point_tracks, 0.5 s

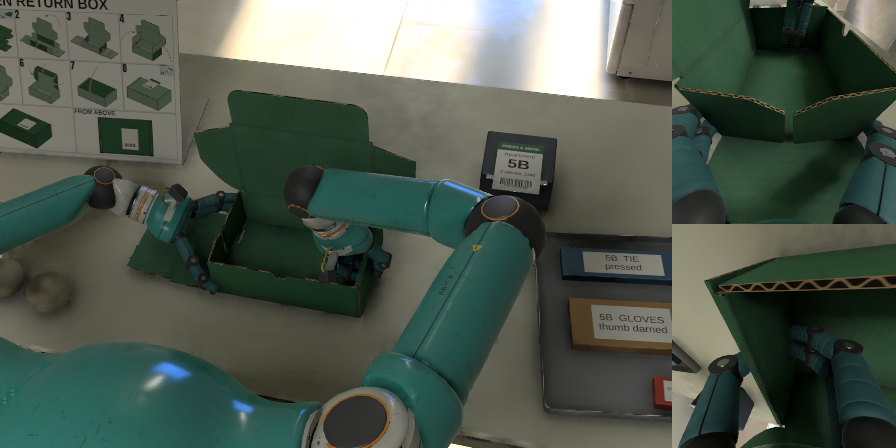R 51 75 1313, 38 51 77, -89 -1 45, 7, tips 0 -12 145, 12 13 145, -12 11 145. L -170 34 1370, 91 40 14, -26 78 -57, 126, tips 0 92 134, 12 -85 139, -12 -80 141. Base. Camera 1061, -6 -66 -75
0: (338.7, 232.2, 1.220)
1: (374.6, 270.3, 1.307)
2: (359.4, 269.7, 1.319)
3: (0.000, -0.012, 0.145)
4: (0.012, 0.013, 0.145)
5: (-0.012, 0.011, 0.145)
10: (166.4, 214.4, 1.354)
11: (218.8, 278.7, 1.328)
12: (247.3, 209.5, 1.412)
13: (0.000, 0.092, 0.134)
14: (0.012, -0.085, 0.139)
15: (-0.012, -0.080, 0.141)
base: (0.000, 0.000, 0.000)

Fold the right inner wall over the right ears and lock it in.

0: (341.9, 233.3, 1.222)
1: (379.4, 271.8, 1.307)
2: (358.0, 270.7, 1.324)
3: (0.000, -0.018, 0.145)
4: (0.012, 0.019, 0.145)
5: (-0.012, 0.016, 0.145)
10: (167.3, 215.3, 1.356)
11: (219.1, 279.6, 1.328)
12: (248.1, 211.4, 1.415)
13: (0.000, 0.072, 0.144)
14: (0.012, -0.080, 0.141)
15: (-0.012, -0.051, 0.149)
